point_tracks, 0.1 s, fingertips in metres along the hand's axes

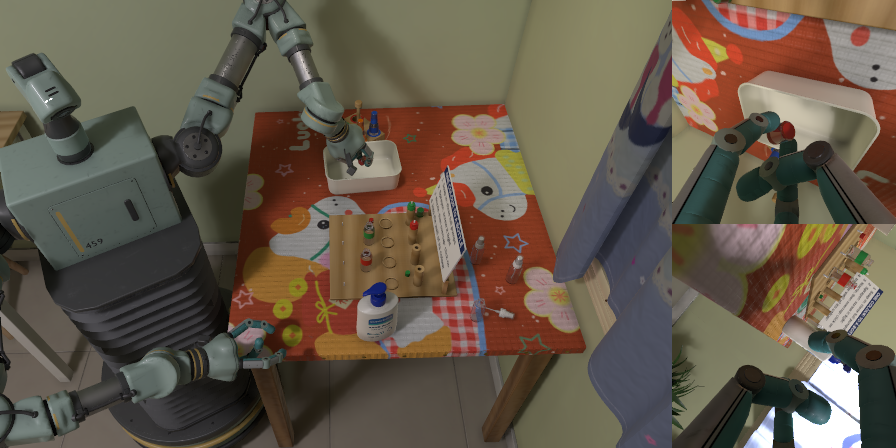R -136 259 1143, 83 -8 56, 33 -73 -60, 48, tips 0 29 103, 29 17 147, -30 16 147. L 64 -164 1383, 40 33 86, -67 74 3, 25, tips 0 -29 102, 15 -5 151, -16 -4 151. Base. Camera 1102, -3 -64 -77
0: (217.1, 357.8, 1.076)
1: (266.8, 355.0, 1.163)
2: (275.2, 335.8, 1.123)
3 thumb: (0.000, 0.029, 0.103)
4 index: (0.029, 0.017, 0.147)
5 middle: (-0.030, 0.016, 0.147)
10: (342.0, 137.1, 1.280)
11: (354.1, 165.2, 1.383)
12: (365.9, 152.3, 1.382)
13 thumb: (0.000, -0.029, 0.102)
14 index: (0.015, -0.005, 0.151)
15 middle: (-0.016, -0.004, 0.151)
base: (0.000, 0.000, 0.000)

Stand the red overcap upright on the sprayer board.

0: (217.4, 357.8, 1.077)
1: (267.1, 354.9, 1.164)
2: (275.5, 335.7, 1.123)
3 thumb: (0.000, 0.028, 0.102)
4 index: (0.030, 0.017, 0.147)
5 middle: (-0.030, 0.017, 0.148)
10: (342.3, 137.2, 1.280)
11: (356.3, 163.1, 1.383)
12: (364.2, 154.6, 1.382)
14 index: (0.008, -0.004, 0.149)
15 middle: (-0.009, -0.002, 0.149)
base: (0.003, -0.007, 0.050)
